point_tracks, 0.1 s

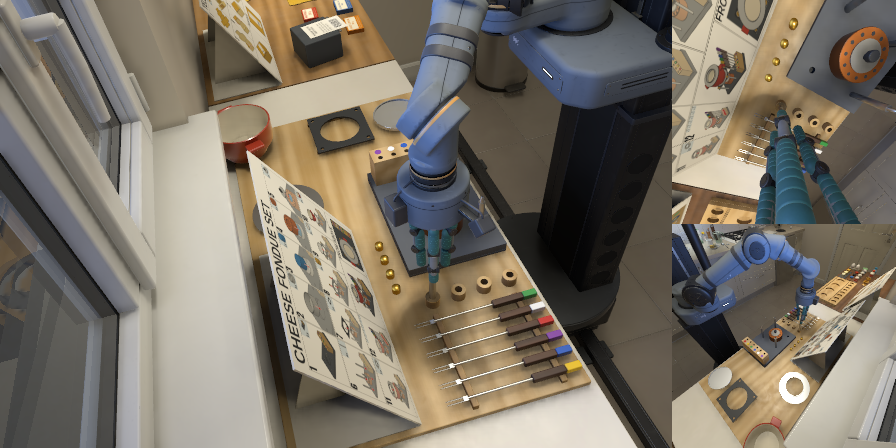R 159 65 922, 13 67 73, 10 -75 66, 29. Base. Camera 1662, -13 -67 -73
0: (432.2, 213.1, 0.834)
1: (432.6, 275.1, 0.905)
2: (432.2, 251.2, 0.938)
base: (0.000, 0.000, 0.000)

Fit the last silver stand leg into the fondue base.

0: (431.5, 219.3, 0.846)
1: (432.0, 280.2, 0.917)
2: (431.6, 256.5, 0.950)
